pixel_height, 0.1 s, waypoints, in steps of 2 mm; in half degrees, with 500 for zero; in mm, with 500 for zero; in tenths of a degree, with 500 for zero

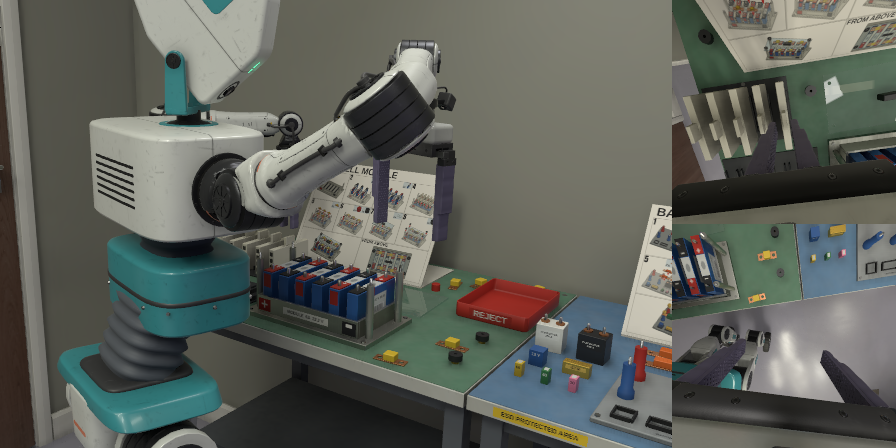R 125 270 1105, 0 100 0, 61 0 -79, 128. L -112 441 1781, 0 100 0, 82 0 -58, 24. Base. Camera 1399, 1 24 97, 100 -3 0

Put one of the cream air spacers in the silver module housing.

L288225475501501500500 B500500500
